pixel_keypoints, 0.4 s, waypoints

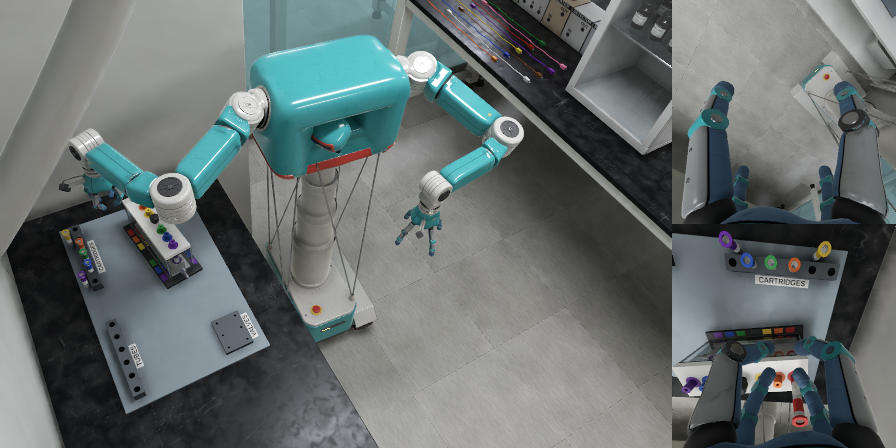R -642 -66 1586, -9 61 79, 17 -77 61, 33, tips 0 -23 123, 23 0 123, 0 23 123, -23 0 123. L 249 31 1695, -9 61 79, -90 29 -33, 126, tips 0 73 123, 73 0 123, 0 -73 123, -73 0 123. Base. Camera 1483, 9 -61 -79

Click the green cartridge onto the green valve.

R234495523241546520252521523t500500500i500500500m500501500r500500500 L590476500 B500500500
